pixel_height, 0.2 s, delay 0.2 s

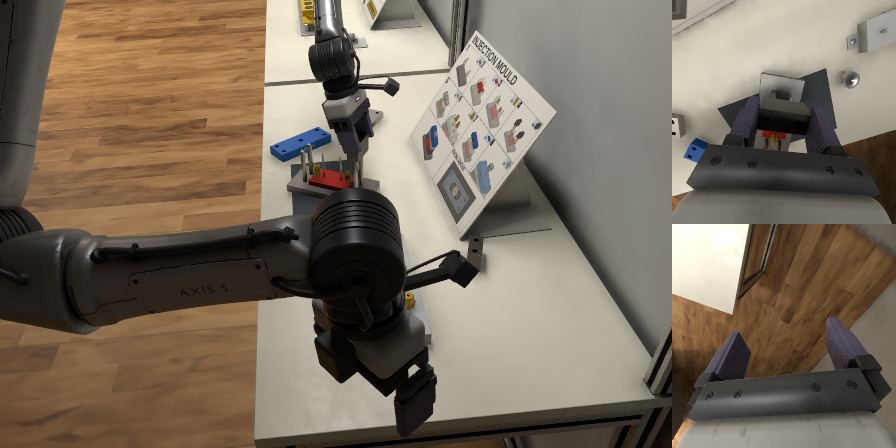R 18 463 349, 9 100 3, 63 -3 -77, 94. L 19 594 1053, 27 96 -12, -42 0 -91, 56. Base. Camera 738, -3 61 79, 100 4 0

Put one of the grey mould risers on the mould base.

R375380275 L357142135499500499490 B500500500
